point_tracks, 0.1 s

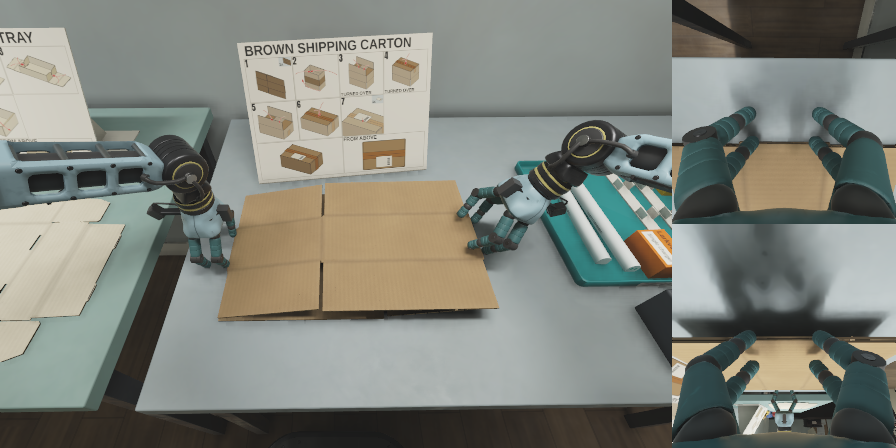R 268 12 604, -49 54 68, 1 79 -62, 58, tips 19 -37 131, 19 38 131, -19 37 131, -19 -37 131. L -237 47 641, -1 62 79, -1 -79 62, 58, tips 19 37 131, 19 -37 131, -19 -37 131, -19 37 131. Base. Head 0 52. Camera 547, 0 -62 -79
0: (531.9, 190.7, 0.522)
1: (468.9, 213.4, 0.628)
2: (480.6, 245.9, 0.580)
3: (0.019, -0.037, 0.131)
4: (0.019, 0.038, 0.131)
5: (-0.019, 0.037, 0.131)
6: (-0.019, -0.037, 0.131)
10: (199.2, 207.4, 0.547)
11: (222.8, 230.7, 0.665)
12: (214.5, 262.5, 0.617)
13: (0.019, 0.037, 0.131)
14: (0.019, -0.037, 0.131)
15: (-0.019, -0.037, 0.131)
16: (-0.019, 0.037, 0.131)
base: (0.000, 0.000, 0.000)
head: (-0.002, 0.902)

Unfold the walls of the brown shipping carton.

0: (530.2, 184.9, 0.512)
1: (465.9, 208.7, 0.617)
2: (477.5, 241.6, 0.569)
4: (0.019, 0.037, 0.132)
5: (-0.019, 0.037, 0.132)
6: (-0.019, -0.038, 0.132)
10: (201.3, 208.3, 0.548)
11: (224.9, 231.5, 0.667)
12: (216.7, 263.1, 0.619)
13: (0.019, 0.037, 0.132)
14: (0.019, -0.036, 0.131)
15: (-0.019, -0.036, 0.131)
16: (-0.019, 0.037, 0.132)
